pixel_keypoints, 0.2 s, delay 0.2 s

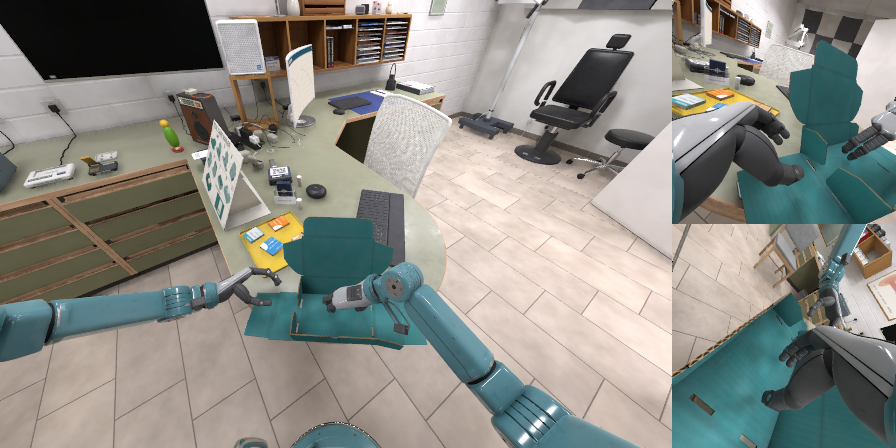R 27 230 617, -3 53 85, -100 -3 -1, 53, tips 16 13 124, 21 81 125, 4 82 125. L -178 188 622, 85 46 26, -20 73 -65, 46, tips 15 -16 124, 21 -78 125, 4 -78 125. Base. Camera 1376, 0 -72 -70

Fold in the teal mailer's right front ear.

R558619340544645353526631358t500512499i500487499m500490500 L412556425438615461456577446t500507501i499493500m500494500 B500500500
